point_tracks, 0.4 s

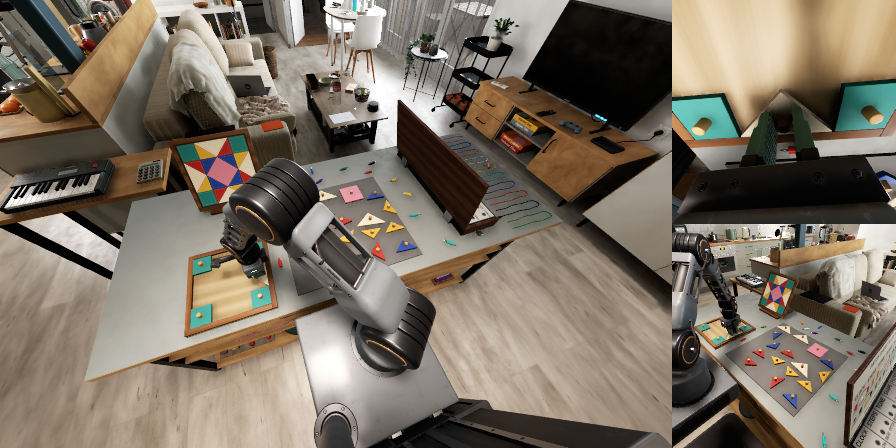R -263 154 756, -1 59 81, -41 -74 53, 22. Base. Camera 736, 0 -59 -81
0: (246.2, 251.4, 0.659)
1: (258.6, 274.0, 0.745)
2: (255.9, 263.5, 0.767)
base: (0.000, 0.000, 0.000)

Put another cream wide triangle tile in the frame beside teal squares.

0: (244.4, 248.4, 0.645)
1: (257.4, 271.7, 0.731)
2: (254.6, 261.1, 0.754)
